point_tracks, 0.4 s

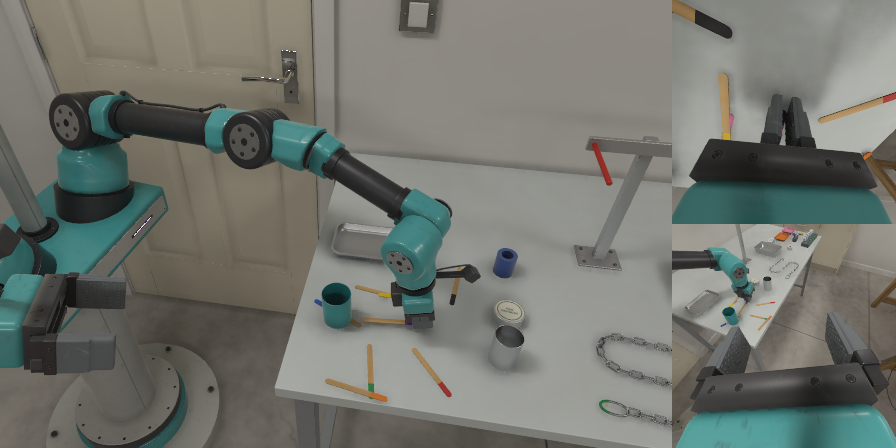R -244 103 552, 95 8 31, 25 43 -86, 94. L 166 182 989, 21 75 63, -8 65 -75, 9. Camera 807, 0 -76 -65
0: (-22.2, 317.1, 0.514)
1: (114.3, 290.1, 0.601)
2: (100.4, 354.0, 0.503)
10: (414.2, 274.7, 0.914)
11: (421.5, 323.6, 0.978)
12: (420.8, 311.8, 1.000)

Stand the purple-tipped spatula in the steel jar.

0: (-22.2, 317.1, 0.514)
1: (114.3, 290.2, 0.601)
2: (100.4, 354.0, 0.503)
10: (409.0, 263.2, 0.867)
11: (435.6, 303.4, 0.937)
12: (434.2, 294.3, 0.951)
